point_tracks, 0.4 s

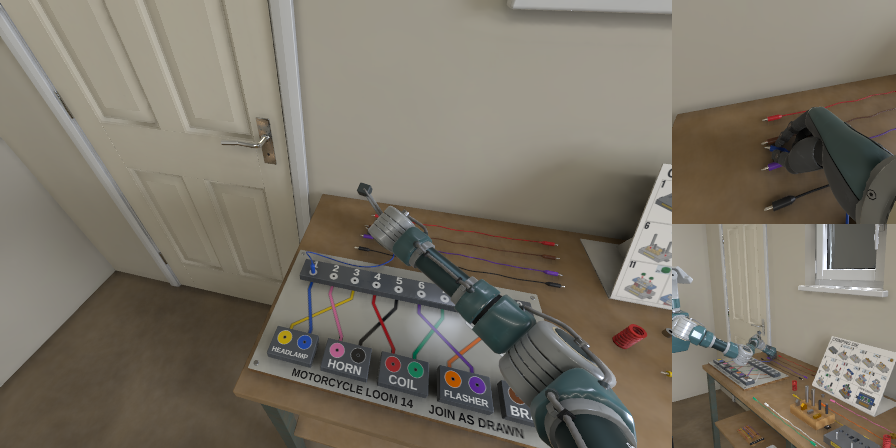R 107 19 801, -38 34 86, 75 -42 50, 0, tips 19 37 125, 21 56 126, 6 44 74, -10 40 67, -21 39 59. Base. Camera 1432, 0 -72 -69
0: (398.6, 214.1, 0.698)
1: (371.3, 231.6, 0.796)
2: (376.3, 228.4, 0.806)
3: (0.019, 0.037, 0.125)
4: (0.021, 0.056, 0.126)
5: (0.006, 0.044, 0.074)
6: (-0.010, 0.040, 0.067)
7: (-0.021, 0.039, 0.059)
base: (0.000, 0.000, 0.000)

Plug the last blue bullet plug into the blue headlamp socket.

0: (396.7, 214.0, 0.701)
1: (369.6, 231.5, 0.798)
2: (374.5, 228.3, 0.809)
3: (0.018, 0.038, 0.125)
4: (0.021, 0.053, 0.126)
